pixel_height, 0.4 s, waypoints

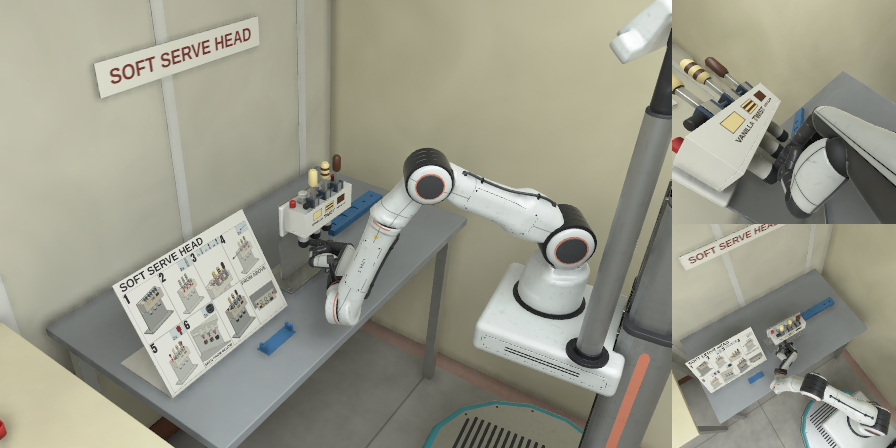R -52 1002 1476, -70 9 71, 72 0 70, 0, tips 30 63 114, 25 69 177, 9 62 106, -14 57 94, -31 55 85. Base. Camera 1128, 1 53 85, 100 -1 0

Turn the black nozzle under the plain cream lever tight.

R309242127500499500500t500501500i500498499m500500499r500500500l499500501 B500500500
